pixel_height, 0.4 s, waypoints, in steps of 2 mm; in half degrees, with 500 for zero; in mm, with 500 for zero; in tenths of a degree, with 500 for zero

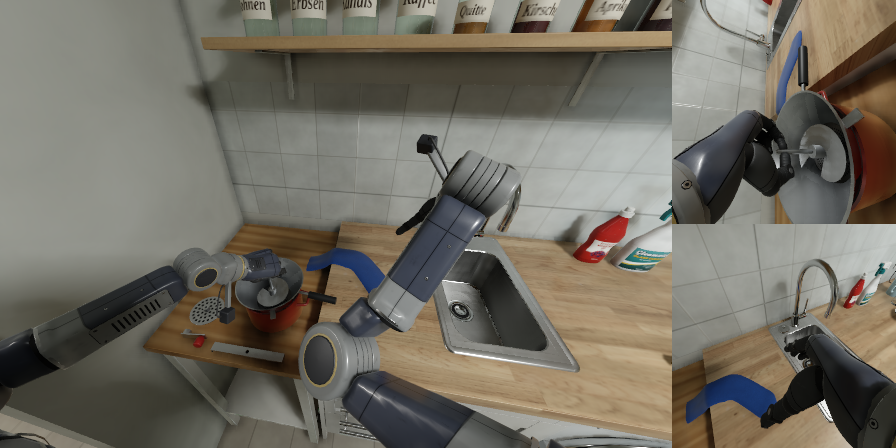R 190 302 416, -37 84 41, 83 9 56, 96, tips 15 -12 123, 21 106 124, 4 106 125, -13 107 122, -28 104 102. L -192 511 443, -14 85 51, -93 6 -36, 0, tips 18 -36 106, 20 -53 108, 6 -45 62, -10 -43 56, -22 -42 51. Base. Camera 1507, 0 59 81, 100 0 0

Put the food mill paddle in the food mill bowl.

R418223602 L269277495503500499500t500495498i501506497m500501501r500500500l501501501 B500500500
